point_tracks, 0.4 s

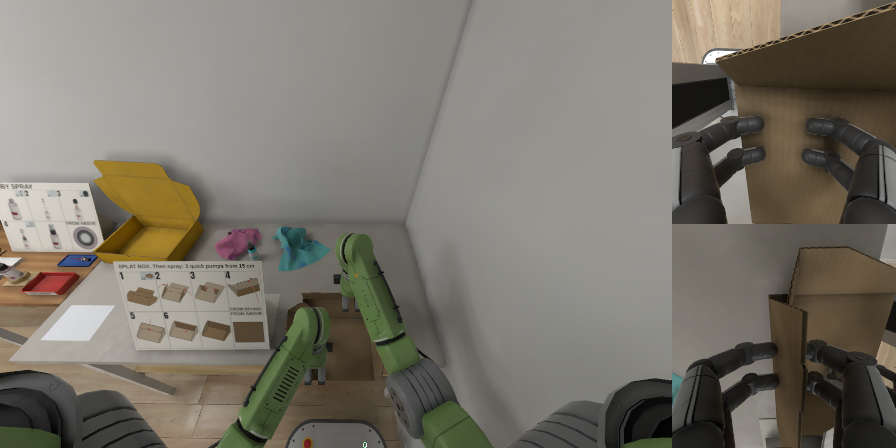R 46 244 724, 0 72 69, 0 69 -72, 6, tips 18 -13 127, 18 9 125, -18 9 126, -18 -13 126. L -57 425 689, 0 75 66, 0 -66 75, 39, tips 19 28 127, 18 -27 129, -18 -27 129, -18 27 128. Base. Camera 783, 0 -72 -70
0: (351.0, 278.0, 0.641)
1: (349.1, 294.7, 0.734)
2: (349.4, 302.3, 0.715)
3: (0.018, -0.013, 0.127)
4: (0.018, 0.009, 0.125)
5: (-0.018, 0.009, 0.126)
6: (-0.018, -0.013, 0.126)
10: (313.8, 346.2, 0.609)
11: (316.9, 350.7, 0.711)
12: (315.7, 372.2, 0.667)
13: (0.019, 0.028, 0.127)
14: (0.018, -0.027, 0.129)
15: (-0.018, -0.027, 0.129)
16: (-0.018, 0.027, 0.128)
base: (0.000, 0.000, 0.000)

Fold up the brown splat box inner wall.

0: (350.7, 256.1, 0.665)
1: (348.7, 268.4, 0.776)
2: (349.3, 289.0, 0.720)
3: (0.018, -0.038, 0.140)
4: (0.018, 0.040, 0.142)
5: (-0.018, 0.041, 0.143)
6: (-0.018, -0.040, 0.143)
10: (312.8, 345.6, 0.599)
11: (316.1, 350.0, 0.701)
12: (314.8, 373.1, 0.654)
13: (0.019, 0.029, 0.131)
14: (0.018, -0.028, 0.130)
15: (-0.018, -0.028, 0.130)
16: (-0.018, 0.030, 0.131)
